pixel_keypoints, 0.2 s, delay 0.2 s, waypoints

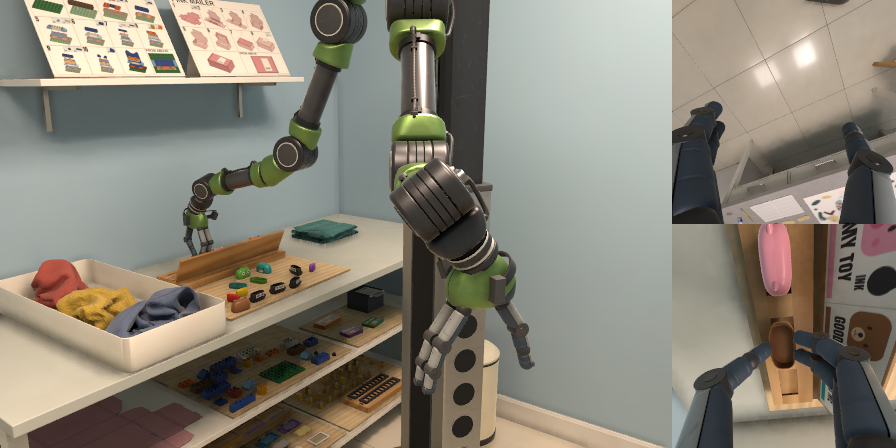R -449 96 2002, 4 98 22, 79 10 -60, 23, tips 0 -22 145, 12 19 146, -12 18 147. L 180 183 780, 1 97 23, 94 -9 33, 126, tips 0 75 145, 12 -74 147, -12 -74 147. Base. Camera 632, -1 -97 -23

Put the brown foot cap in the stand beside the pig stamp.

R360490500360543498365544503t500508497i500494498m500493498 L643580501687700501588729501 B500500500
